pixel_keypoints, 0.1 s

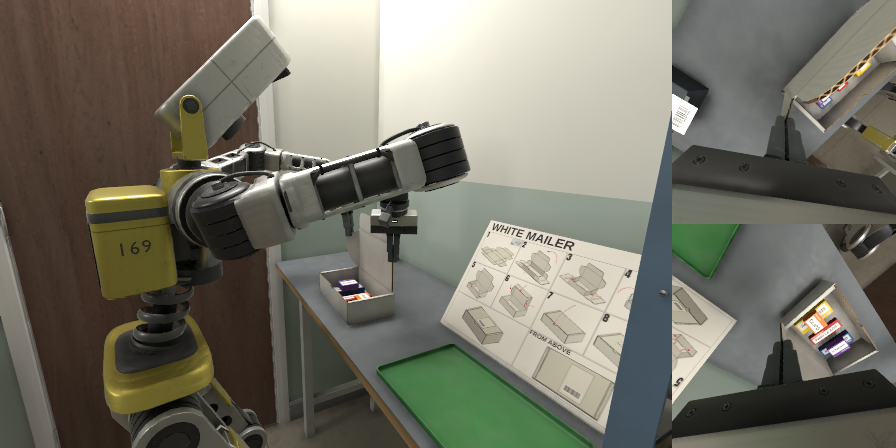R 145 83 837, 4 93 37, -99 -3 17, 2. L 45 28 1092, 13 98 14, -62 20 -76, 2. Base. Camera 455, -1 -97 -23

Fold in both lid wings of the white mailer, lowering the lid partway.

R548481511552547505547546509 L506459484511513491511512486 B500500500
